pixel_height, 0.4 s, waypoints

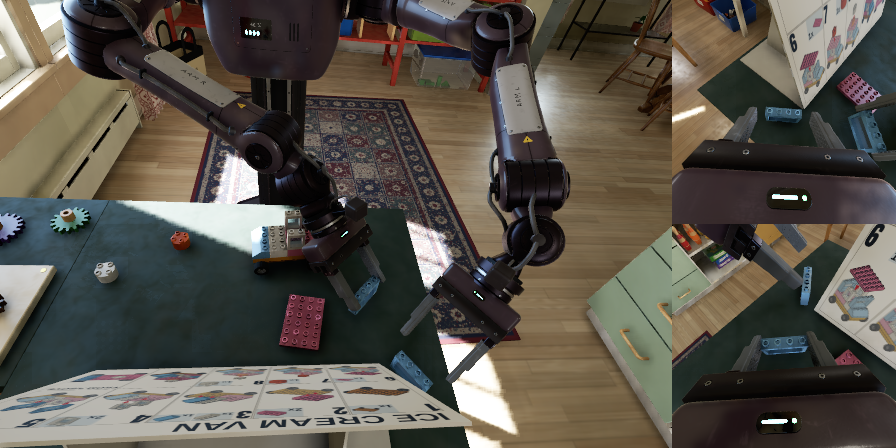R 100 492 329, 56 70 -45, -63 -1 -78, 63. L 188 477 221, -55 71 -45, -64 -1 77, 76. Base. Camera 553, 7 72 69, 99 -10 0

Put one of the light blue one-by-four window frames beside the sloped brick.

R317212176500451499490 L430349076500500500500 B500500500
